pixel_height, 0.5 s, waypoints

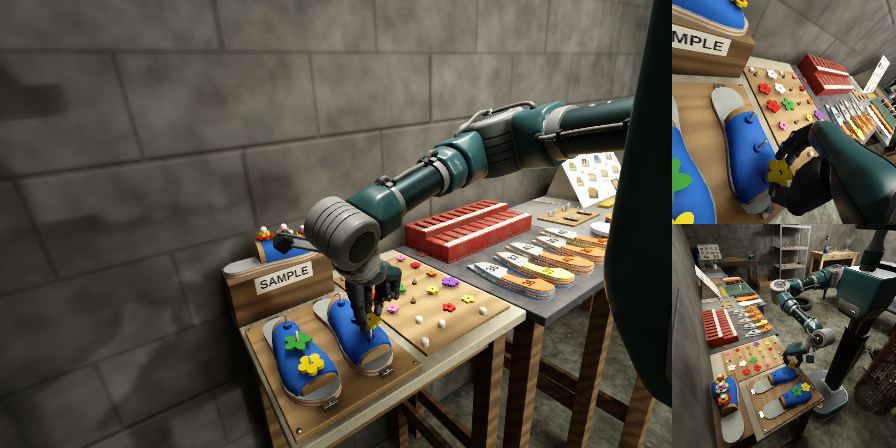R 23 323 449, 0 100 0, 40 0 91, 29, tips 15 25 124, 24 68 125, 6 69 125, -10 43 56, -22 42 51. Base. Camera 419, -3 32 95, 99 10 0

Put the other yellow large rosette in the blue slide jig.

R368321086500500500485t500508498i499495499m500496499r500500500l500500500 B500500500
